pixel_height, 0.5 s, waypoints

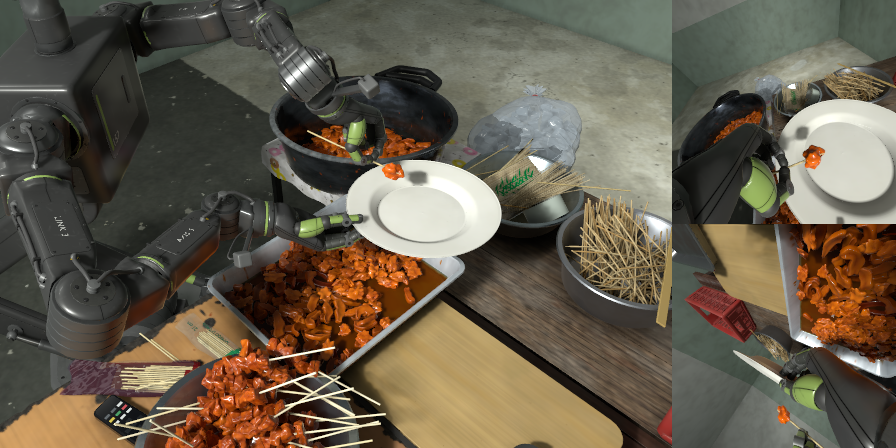R 17 663 761, 90 -42 13, 42 91 6, 5, tips 16 62 119, 21 80 126, 4 83 125, -13 81 123, -28 87 110. L 50 634 863, 18 95 -24, -56 -10 -82, 0, tips 17 -38 106, 20 -51 108, 6 -43 68, -9 -41 61, -21 -40 55. Camera 906, -1 67 74, 100 2 0

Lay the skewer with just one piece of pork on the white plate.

R332192238503506498495t505525483i500481497m500488498r500498500l500502500 L403163248502486499500t501496499i501504497m500499498r499499498l501500500
